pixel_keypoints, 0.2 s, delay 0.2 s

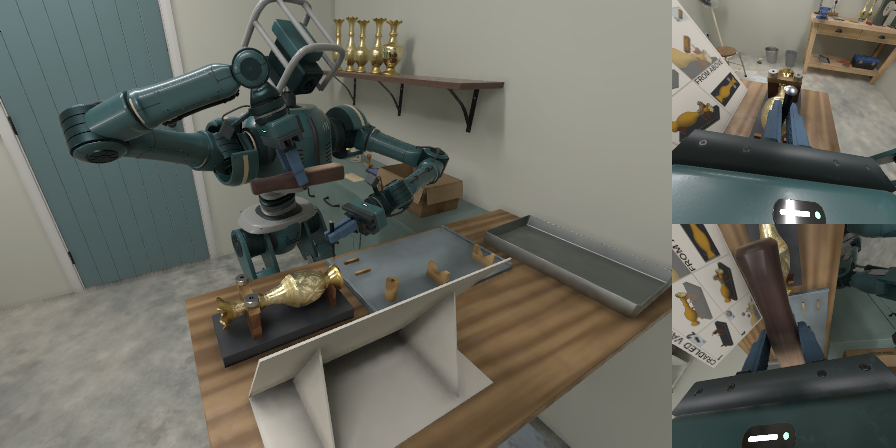R -79 -96 641, 32 82 47, -48 -29 83, 38. L -9 27 723, -79 49 -35, -53 -29 80, 8. Base. Camera 1379, 2 -89 -46

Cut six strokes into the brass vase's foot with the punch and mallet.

R440339490464429515459426468 L534483503493518498498522507 B500500500
